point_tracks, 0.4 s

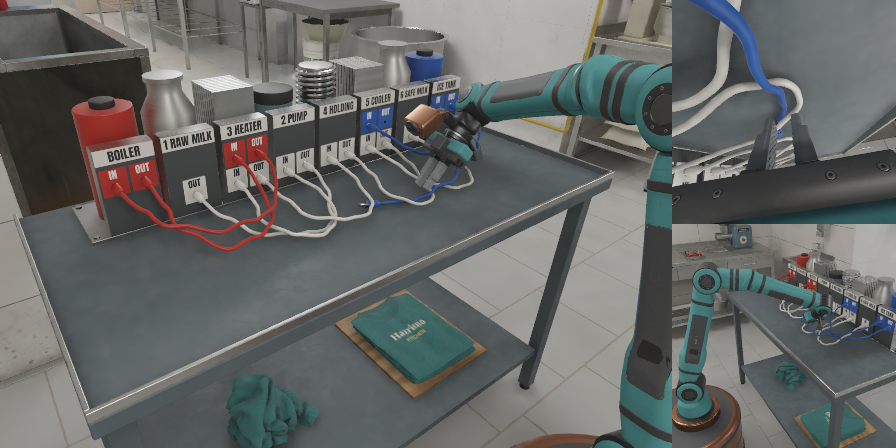R 214 -99 1201, -56 83 8, 54 44 -72, 18. Camera 568, 2 -86 -51
0: (452.0, 140.3, 1.191)
1: (418.2, 179.0, 1.214)
2: (428.6, 184.9, 1.187)

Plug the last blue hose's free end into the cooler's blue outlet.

0: (449.1, 151.6, 1.203)
1: (415.7, 189.7, 1.226)
2: (426.0, 195.8, 1.199)
